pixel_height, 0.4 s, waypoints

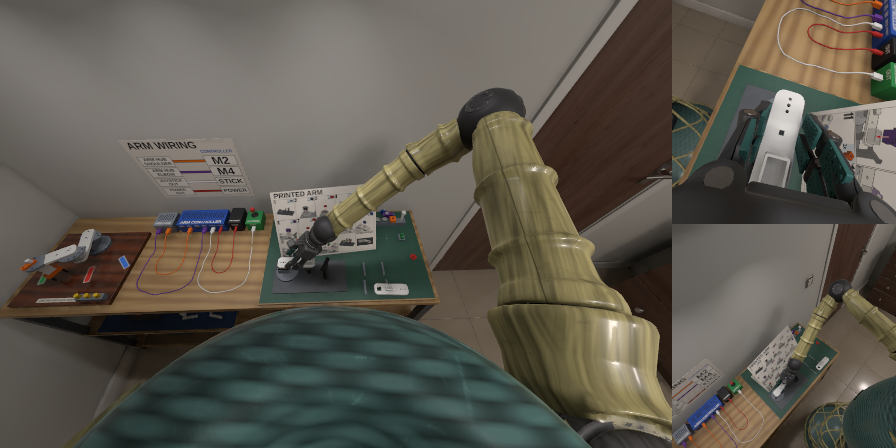R -164 762 414, -57 82 -2, -4 0 100, 43. Head 4 52. Camera 885, 0 79 61, 100 0 0

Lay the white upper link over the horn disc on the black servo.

R293260115500500499490 E501500
